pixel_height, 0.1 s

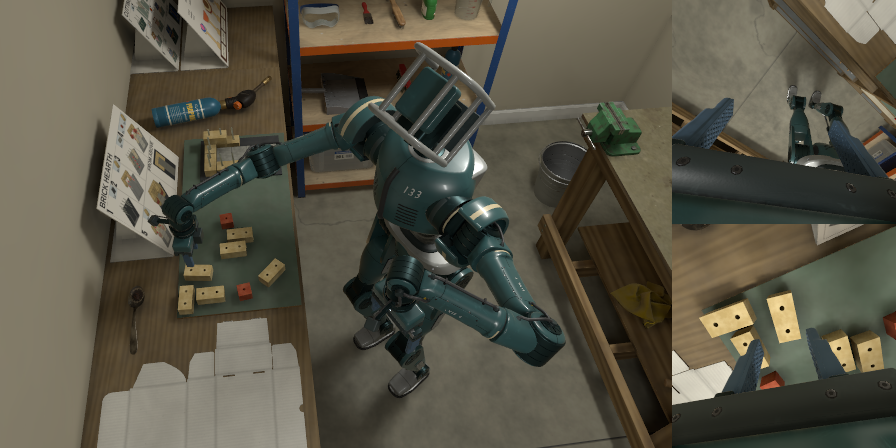R -384 1352 884, -1 100 0, 2 0 100, 50. L 146 1101 541, 0 100 0, -56 0 83, 110. Base. Camera 1478, 2 80 59, 100 -2 0

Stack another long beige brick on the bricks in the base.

R191254121500500500500 L392325377 B500500500
